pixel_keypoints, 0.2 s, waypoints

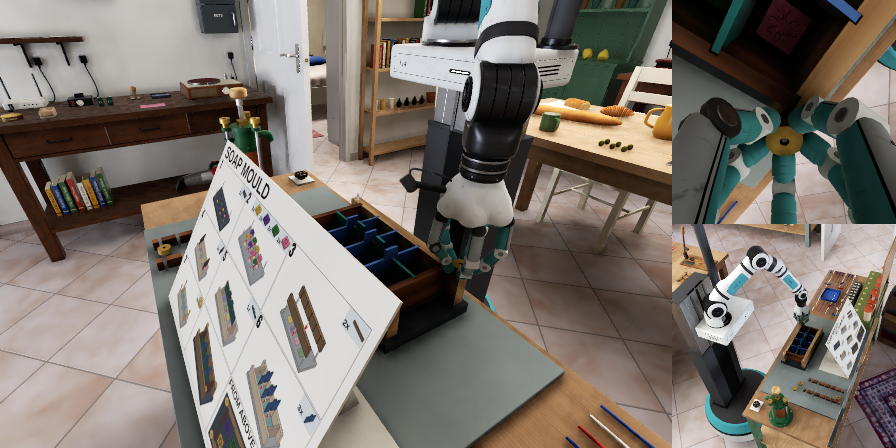R 197 62 535, 0 86 52, 99 -8 13, 20, tips 0 -18 147, 18 -6 146, 12 14 147, -11 14 146, -18 -6 147. Base. Camera 441, 0 -86 -52

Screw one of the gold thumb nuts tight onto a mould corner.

R639454499615555510632559489t500513492i484506491m488485489r511486490l518506489 B500500500
